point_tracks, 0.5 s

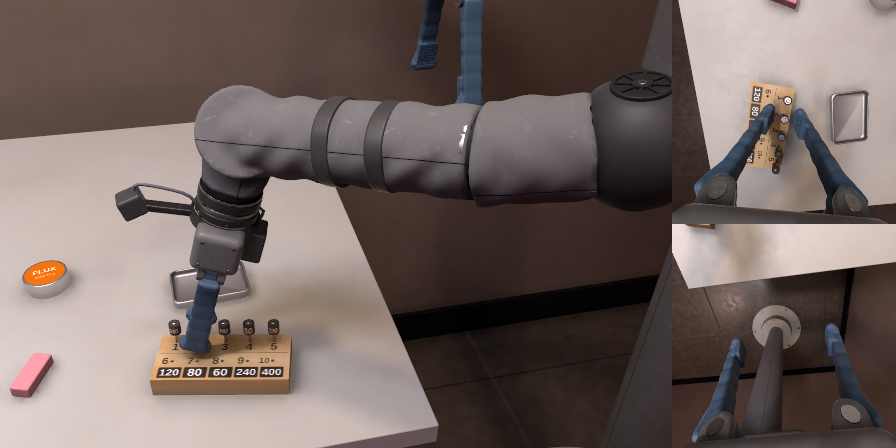R 135 -178 820, 0 83 56, -27 -54 80, 124. L -154 115 752, -28 80 54, -1 -56 83, 30. Camera 566, 0 -83 -56
0: (454.4, -21.6, 0.752)
1: (469.5, 102.1, 0.762)
2: (422.4, 59.0, 0.877)
10: (217.8, 241.9, 0.688)
11: (201.9, 310.0, 0.773)
12: (195.0, 340.3, 0.732)

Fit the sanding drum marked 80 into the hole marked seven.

10: (217.6, 241.8, 0.687)
11: (199.7, 318.7, 0.760)
12: (197.0, 330.9, 0.744)
